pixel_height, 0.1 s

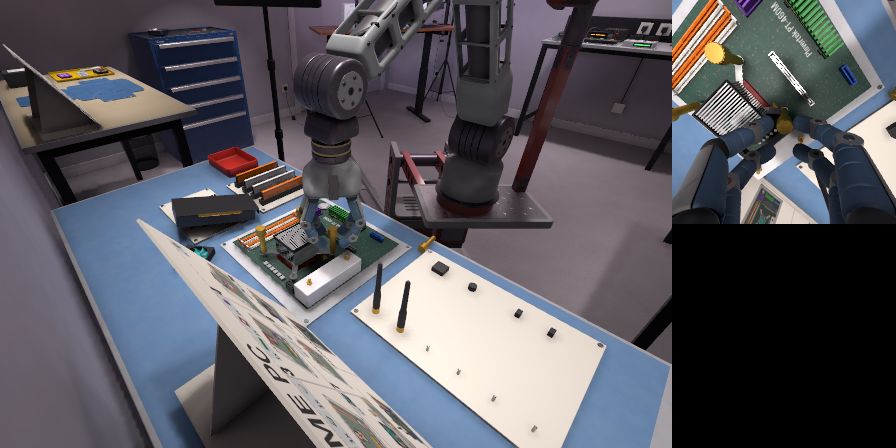R -8 362 469, 0 100 0, 100 0 7, 20, tips 19 -18 146, 18 18 147, -18 18 146, -18 -18 147. Base. Camera 439, 0 59 81, 100 1 0

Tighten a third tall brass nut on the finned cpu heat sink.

R336233077500447500500i500500500m500499500r500501500 B500500500
